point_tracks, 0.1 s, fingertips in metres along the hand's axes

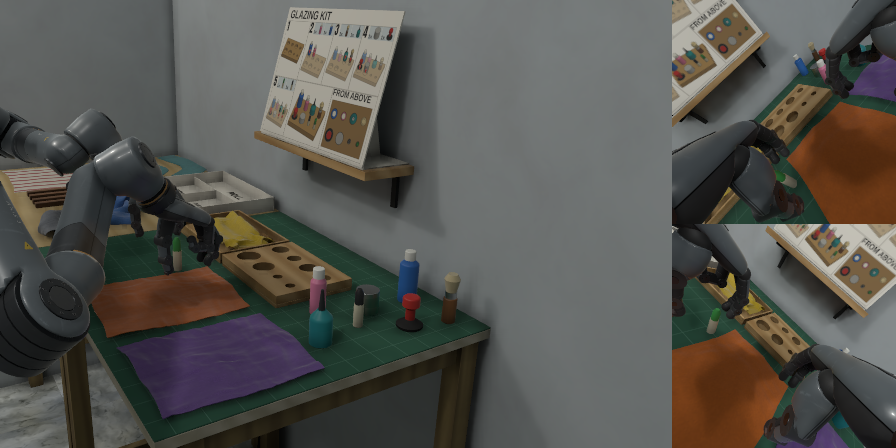R -264 65 1106, -4 94 33, 71 -21 67, 55, tips 17 11 124, 27 82 125, 6 83 124, -13 40 67. L -356 8 1249, -3 94 33, -93 9 -34, 55, tips 16 -11 124, 27 -82 125, 6 -83 125, -13 -40 67. Base. Camera 531, 5 -95 -32
0: (182.9, 195.1, 1.066)
1: (167.1, 265.3, 1.080)
2: (203.9, 254.7, 1.131)
3 thumb: (0.017, 0.011, 0.124)
4 index: (0.027, 0.082, 0.125)
5 middle: (0.006, 0.083, 0.124)
6 ring: (-0.013, 0.040, 0.067)
10: (153.5, 168.9, 1.209)
11: (137.8, 228.8, 1.236)
12: (176.4, 225.4, 1.262)
13 thumb: (0.016, -0.011, 0.124)
14 index: (0.027, -0.082, 0.125)
15 middle: (0.006, -0.083, 0.125)
16 ring: (-0.013, -0.040, 0.067)
base: (0.000, 0.000, 0.000)

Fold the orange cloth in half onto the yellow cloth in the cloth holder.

0: (176.6, 209.9, 1.057)
1: (160.3, 280.5, 1.071)
2: (198.1, 269.4, 1.121)
4 index: (0.027, 0.083, 0.124)
6 ring: (-0.013, 0.040, 0.066)
10: (148.3, 184.0, 1.201)
11: (132.2, 243.8, 1.228)
12: (171.4, 240.3, 1.253)
15 middle: (0.006, -0.083, 0.124)
16 ring: (-0.013, -0.040, 0.066)
